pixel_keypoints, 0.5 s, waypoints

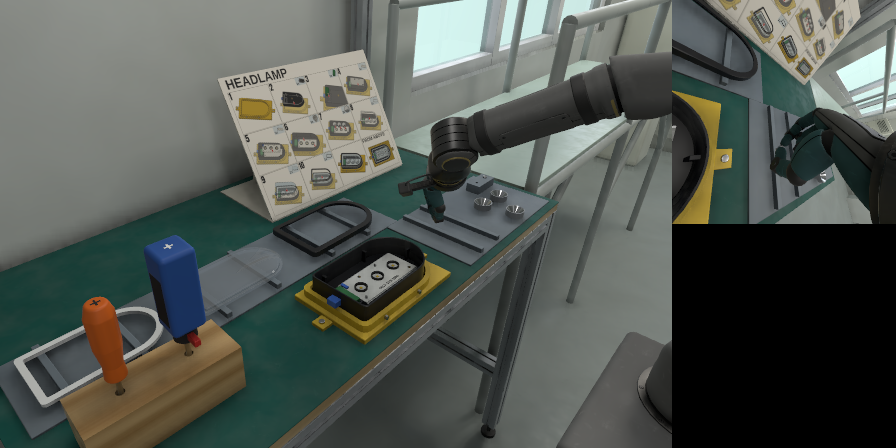R 183 -10 897, 17 84 52, -6 -51 86, 0, tips 15 33 90, 16 50 91, 6 37 55. Base. Camera 507, 1 -86 -51

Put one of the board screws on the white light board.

R568450413575548418574538420t500503499i500497499m500500500 B500500500
